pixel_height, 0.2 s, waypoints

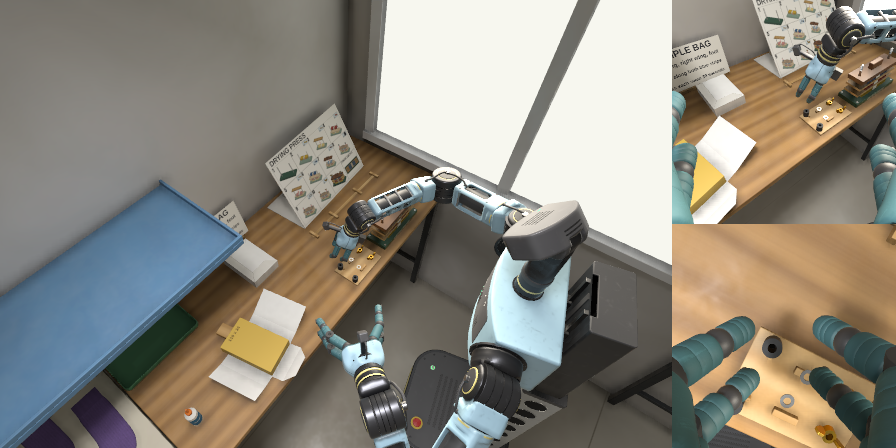R -6 1130 781, -32 95 8, 17 -2 98, 33, tips 19 -24 131, 19 25 131, -19 25 131, -19 -24 131. L 21 828 380, -23 33 92, 97 1 24, 112, tips 19 66 131, 19 -66 131, -19 -66 131, -19 66 131. Base. Camera 1231, -1 78 62, 100 1 0

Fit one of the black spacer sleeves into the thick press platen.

R335258064498507502499t500500500i500500500m500500500r500500500 L350322403500500500500 B500500500
